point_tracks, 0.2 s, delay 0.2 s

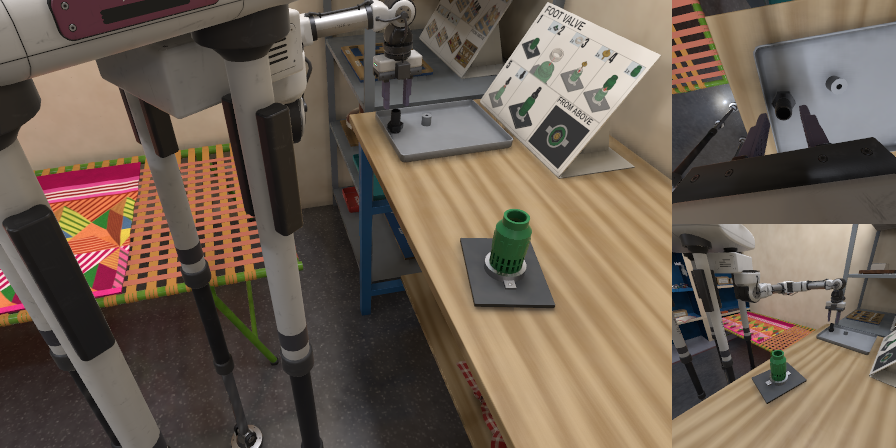R 155 -313 1254, 5 79 62, 96 -21 19, 43. Base. Camera 621, -4 -79 -62
0: (396.6, 54.5, 1.180)
1: (383.8, 103.2, 1.248)
2: (406.6, 99.2, 1.260)
base: (0.000, 0.000, 0.000)

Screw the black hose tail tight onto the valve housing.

0: (396.2, 66.3, 1.196)
1: (383.6, 113.7, 1.264)
2: (406.1, 109.7, 1.276)
